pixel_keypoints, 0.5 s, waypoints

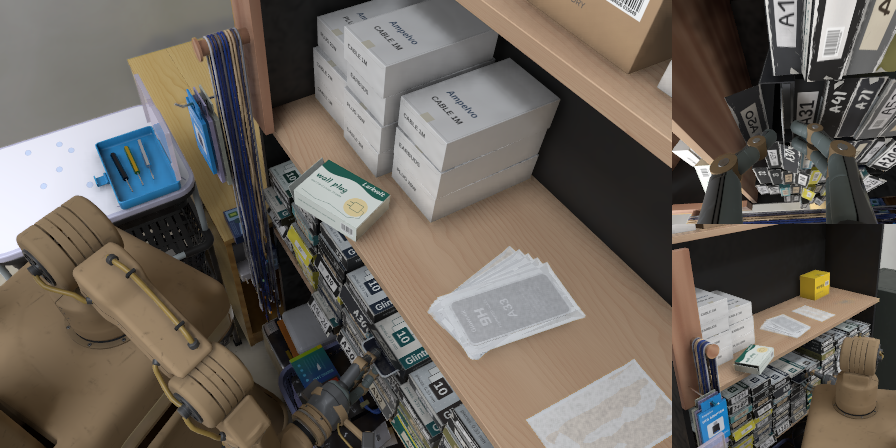R 58 215 898, 67 -56 48, -2 64 77, 14, tips 0 -15 122, 10 13 123, -10 14 123. Camera 1029, 0 -63 -78

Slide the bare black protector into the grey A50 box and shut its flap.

R467798489520708491520721487t500500500i500500500m500500500
